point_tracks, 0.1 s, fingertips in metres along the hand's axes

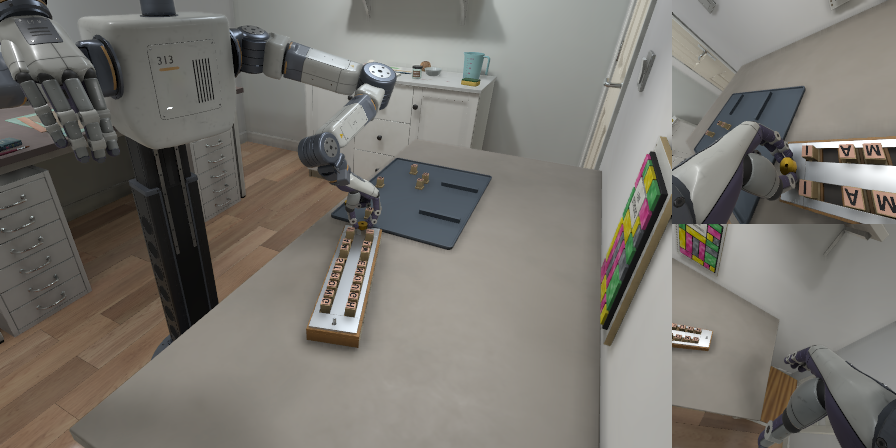R -312 -110 528, -1 86 50, 73 35 -59, 96, tips 15 -12 123, 21 106 124, 4 106 125, -13 107 122, -28 104 102. L 64 -3 1037, -1 87 50, -94 17 -31, 20, tips 16 -30 125, 24 -64 126, 7 -66 126, -10 -40 66, -22 -39 60. Base. Camera 1434, 1 -86 -50
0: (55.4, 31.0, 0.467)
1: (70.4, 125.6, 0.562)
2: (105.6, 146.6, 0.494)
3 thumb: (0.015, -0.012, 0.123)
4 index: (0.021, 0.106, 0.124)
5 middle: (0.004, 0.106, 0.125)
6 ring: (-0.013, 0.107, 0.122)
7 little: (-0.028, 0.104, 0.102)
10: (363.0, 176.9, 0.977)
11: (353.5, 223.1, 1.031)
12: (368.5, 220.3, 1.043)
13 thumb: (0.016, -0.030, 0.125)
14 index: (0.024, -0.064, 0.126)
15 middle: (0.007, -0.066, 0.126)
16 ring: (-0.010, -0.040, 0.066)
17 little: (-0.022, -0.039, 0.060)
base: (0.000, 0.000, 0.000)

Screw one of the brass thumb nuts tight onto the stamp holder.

0: (55.4, 30.9, 0.467)
1: (70.4, 125.6, 0.562)
2: (105.6, 146.5, 0.494)
10: (363.1, 176.7, 0.977)
11: (356.3, 221.2, 1.039)
12: (365.8, 221.8, 1.036)
13 thumb: (0.016, -0.044, 0.120)
14 index: (0.023, -0.059, 0.124)
15 middle: (0.006, -0.058, 0.123)
16 ring: (-0.010, -0.040, 0.063)
17 little: (-0.021, -0.039, 0.058)
